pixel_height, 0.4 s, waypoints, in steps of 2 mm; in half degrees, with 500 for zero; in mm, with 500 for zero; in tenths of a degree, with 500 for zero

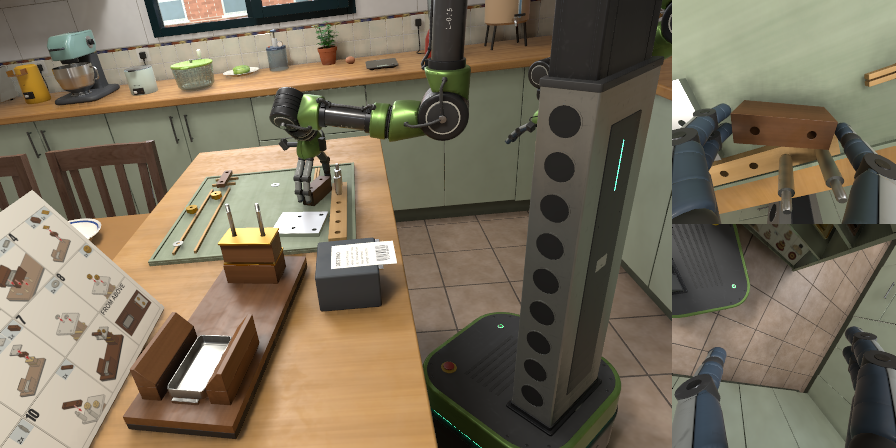R 510 530 1303, -24 91 34, -52 -42 74, 126, tips 0 -75 146, 12 74 147, -12 74 147. L -106 486 1124, 0 100 0, 44 0 90, 113, tips 0 66 145, 12 -65 146, -12 -65 146. Base. Camera 1386, -5 47 88, 99 11 0

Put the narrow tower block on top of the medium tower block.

R530152428i500500500m500500500 L316185450500500500483t500491500i500511500m500510500 B500500500
